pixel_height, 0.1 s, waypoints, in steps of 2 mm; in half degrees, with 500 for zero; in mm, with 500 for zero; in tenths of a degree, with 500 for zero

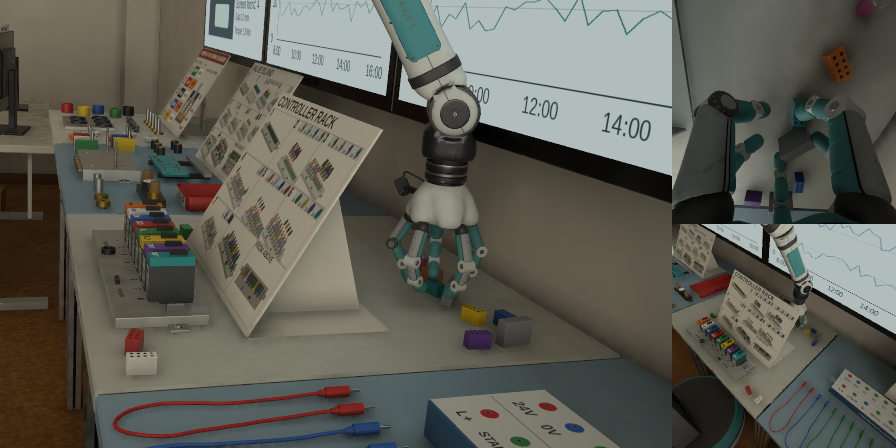R 178 348 1137, 3 100 5, 93 0 -38, 66, tips 0 -39 144, 33 -11 143, 29 31 145, -29 31 145, -33 -11 143. Base. Camera 1160, 2 24 97, 100 -9 0

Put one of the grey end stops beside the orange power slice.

R434269413500500500508t500494503i509497503m497507503r503507503l491497503 B500500500
